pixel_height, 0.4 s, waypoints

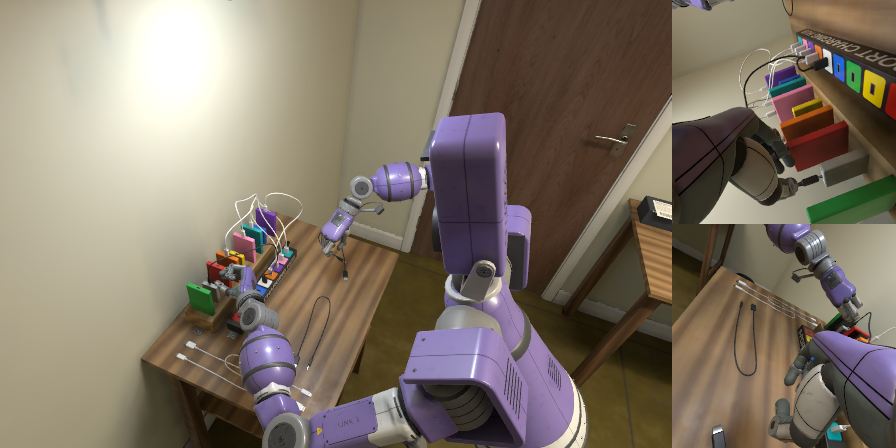R 71 930 914, -3 100 -2, -67 -4 -74, 10, tips 17 30 106, 18 65 108, 6 43 74, -10 40 66. L -238 887 745, -88 27 38, -38 5 -92, 12, tips 15 -33 124, 23 -61 125, 6 -61 125, -10 -40 66. Base. Camera 1049, 5 66 75, 100 -8 0

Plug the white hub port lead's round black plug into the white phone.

R333252118500500500501t500500500i500500500m500500500r500501499 L210278148500500500501t500501500i500499500m500499500r500500500
